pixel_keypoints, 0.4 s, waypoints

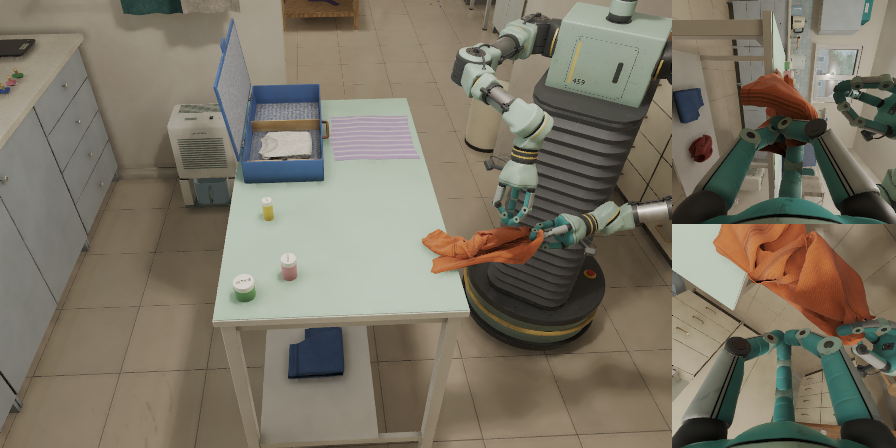R 430 -13 1335, -9 92 38, 98 3 18, 0, tips 0 -8 146, 7 4 145, -6 4 147. L 516 45 1420, -95 25 -19, 10 -32 -94, 16, tips 0 -10 139, -18 -9 137, -4 17 142. Base. Camera 1855, -1 -75 -66

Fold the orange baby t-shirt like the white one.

R683422500668491500676491500t500502498i498499499m504497497 L735506500702518488691529511t500485488i488527478m538502468 B500500500
